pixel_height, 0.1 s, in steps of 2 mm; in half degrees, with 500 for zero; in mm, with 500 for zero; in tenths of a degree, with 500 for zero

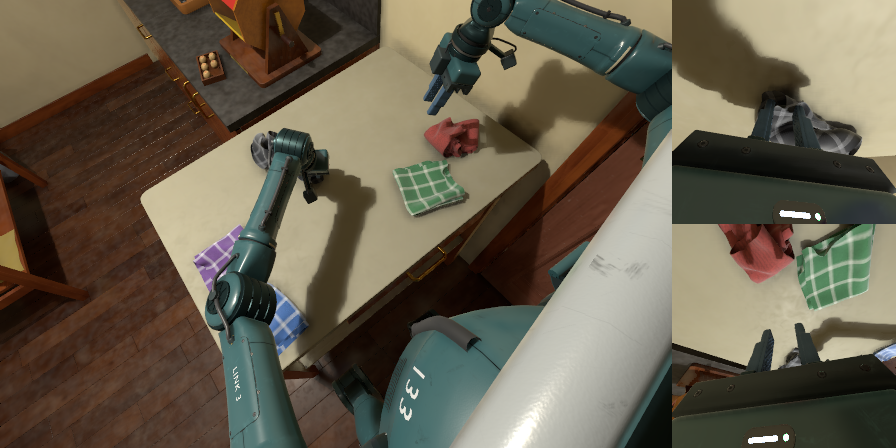R 161 517 533, -31 95 -2, 7 0 -100, 31. L -126 659 464, -1 93 36, -100 -1 1, 26. Base. Camera 1505, -8 90 43, 100 9 0

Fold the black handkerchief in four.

R431102494 L312179422499509501500 B500500500
